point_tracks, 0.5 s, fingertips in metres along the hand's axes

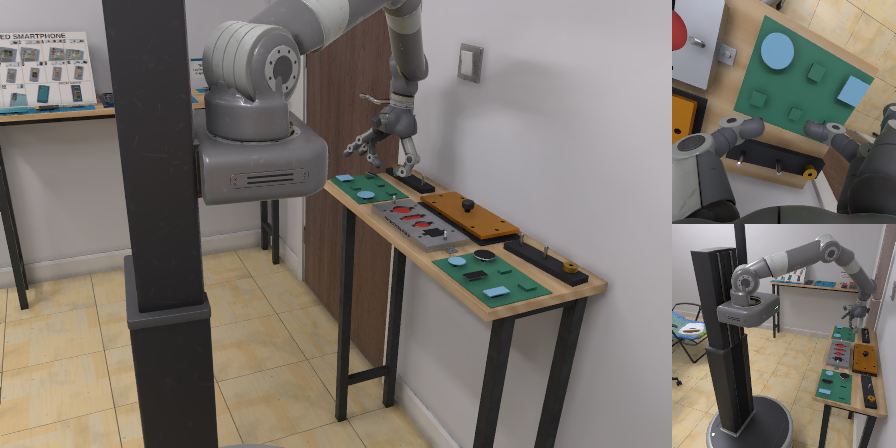R 137 -144 1629, -17 92 36, -70 -37 61, 48, tips 0 -36 158, 30 125 157, 0 35 160, -30 124 157. Base. Camera 1427, 3 -91 -40
0: (395.3, 125.8, 1.585)
1: (395.6, 173.5, 1.608)
2: (376.6, 165.4, 1.649)
3 thumb: (0.000, -0.036, 0.158)
4 index: (0.030, 0.125, 0.157)
5 middle: (0.000, 0.035, 0.160)
6 ring: (-0.030, 0.124, 0.157)
base: (0.000, 0.000, 0.000)

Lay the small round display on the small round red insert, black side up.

0: (386.3, 120.0, 1.656)
1: (383.9, 166.0, 1.668)
2: (370.5, 158.6, 1.722)
3 thumb: (0.000, -0.037, 0.158)
4 index: (0.030, 0.124, 0.157)
